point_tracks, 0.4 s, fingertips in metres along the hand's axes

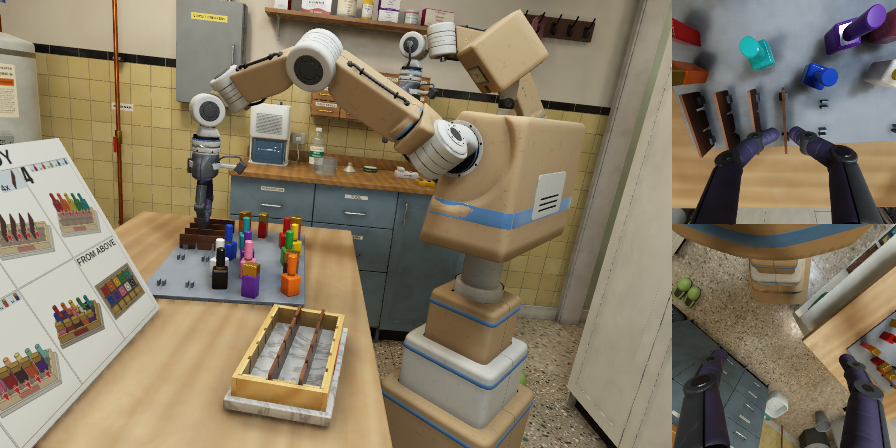R 181 -237 1202, -10 96 27, -68 13 -72, 126, tips 0 -74 146, 0 74 147. L -291 -10 964, -11 96 27, 6 28 -96, 11, tips 0 14 146, 0 -14 147. Base. Camera 1223, 10 -96 -27
0: (407.1, 91.7, 1.170)
1: (415.2, 137.1, 1.255)
2: (384.8, 136.7, 1.150)
3 thumb: (0.000, -0.074, 0.146)
4 index: (0.000, 0.074, 0.147)
10: (204.6, 164.7, 0.932)
11: (201.6, 220.6, 0.949)
12: (204.8, 216.8, 0.979)
13 thumb: (0.000, 0.014, 0.146)
14 index: (0.000, -0.014, 0.147)
base: (0.000, 0.000, 0.000)

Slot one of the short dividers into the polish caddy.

0: (407.1, 91.7, 1.170)
1: (415.2, 137.2, 1.255)
2: (384.8, 136.7, 1.150)
10: (203.5, 173.7, 0.935)
11: (200.6, 229.3, 0.952)
12: (203.9, 225.1, 0.984)
14 index: (0.000, -0.015, 0.147)
